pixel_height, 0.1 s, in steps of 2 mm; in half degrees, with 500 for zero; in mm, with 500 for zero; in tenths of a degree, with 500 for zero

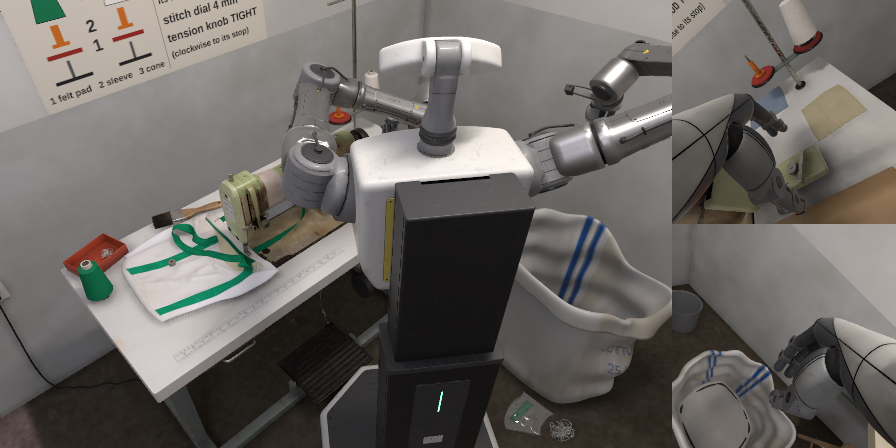R 661 745 1187, -1 100 0, 54 0 84, 25, tips 15 30 134, 26 71 135, 7 72 135, -11 43 71. L 178 881 1391, 0 100 2, 69 1 -72, 91, tips 10 2 134, 25 -104 137, 7 -106 135, -11 -43 71. Base. Camera 1776, -2 66 75, 100 4 0

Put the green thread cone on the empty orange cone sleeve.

R588134516500500500500t500499500m500500500r500500500 L385128468501502499486t501493500i500503498m500508501r500500499 B500500500
